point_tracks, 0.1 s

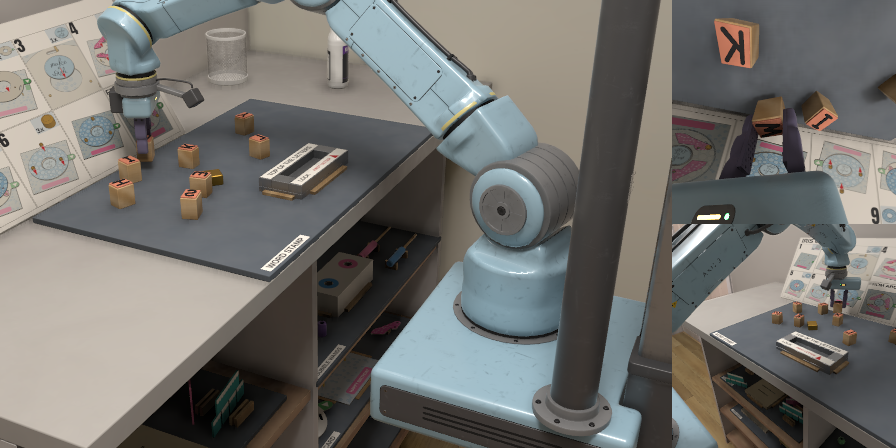R -312 -128 1442, 0 90 44, 3 44 -90, 28. Camera 573, 0 -90 -44
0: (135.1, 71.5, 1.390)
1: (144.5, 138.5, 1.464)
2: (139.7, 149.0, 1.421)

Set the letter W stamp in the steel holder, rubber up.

0: (150.7, 56.4, 1.380)
1: (157.6, 127.6, 1.441)
2: (156.9, 131.8, 1.423)
